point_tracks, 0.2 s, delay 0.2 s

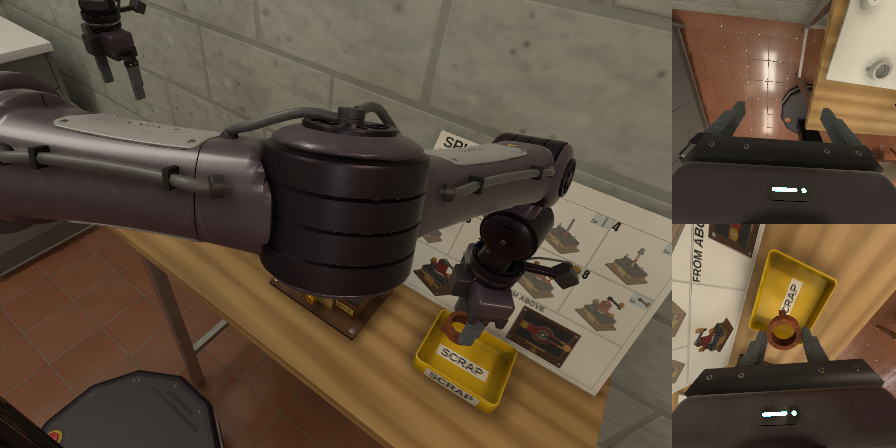R 201 152 613, -7 72 69, -13 68 -72, 49. L -476 -311 878, -7 72 69, 80 45 -39, 110. Base. Camera 625, 7 -72 -69
0: (490.1, 271.7, 0.531)
1: (461.4, 302.4, 0.638)
2: (466.1, 340.5, 0.588)
10: (104.1, 26.7, 0.796)
11: (139.8, 93.2, 0.853)
12: (105.6, 75.2, 0.904)
base: (0.000, 0.000, 0.000)

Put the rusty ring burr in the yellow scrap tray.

0: (495.0, 289.4, 0.543)
1: (475.2, 321.6, 0.645)
2: (461.6, 348.2, 0.608)
10: (103.9, 26.7, 0.796)
11: (139.6, 93.1, 0.853)
12: (105.4, 75.2, 0.904)
